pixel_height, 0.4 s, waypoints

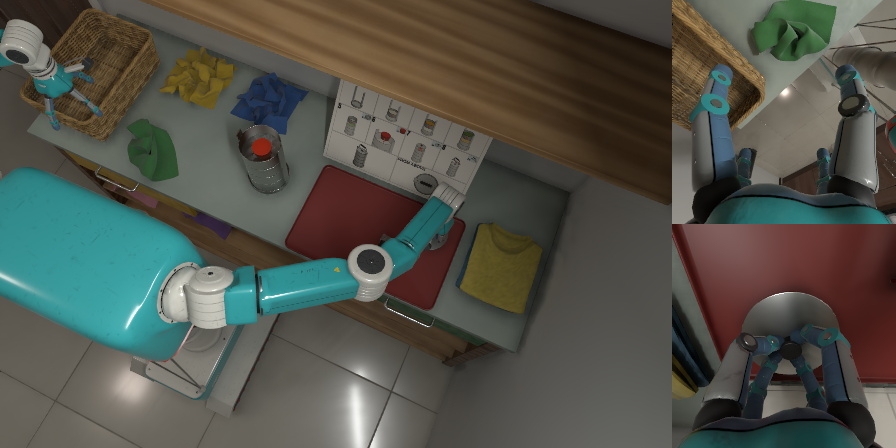R 258 1307 459, 1 100 0, -36 1 93, 12, tips 0 -9 121, 19 0 121, 0 16 120, -7 0 121. L -652 1055 705, 0 100 -1, 92 0 -40, 126, tips 0 73 123, 73 0 123, 0 -73 123, -73 0 123. Base. Camera 1330, 0 94 34, 100 0 0

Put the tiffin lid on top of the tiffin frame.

R431229027500500500488t500506496i489500495m500491495r512500492 L072101275500500500500
